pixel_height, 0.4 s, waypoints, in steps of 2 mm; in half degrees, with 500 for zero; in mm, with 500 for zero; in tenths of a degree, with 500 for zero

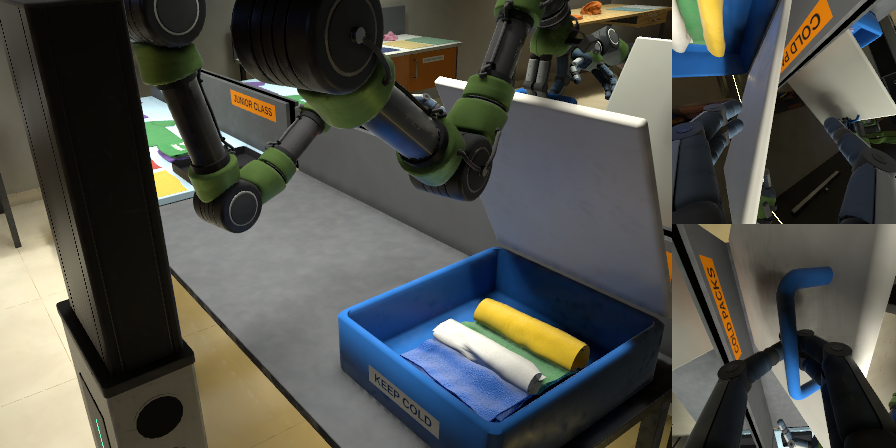R 372 284 1092, 0 100 0, -83 0 -56, 0, tips 0 2 141, 12 3 145, -12 4 145. L 205 385 1318, 85 48 -22, 42 -38 82, 90, tips 0 54 145, 12 -53 147, -12 -53 147. Base. Camera 1644, -2 42 91, 100 4 0

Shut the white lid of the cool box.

R538109676504500496500t500515490i500485492m500485493 L416127626507492526502t500501500i500499500m500499500 B500500500
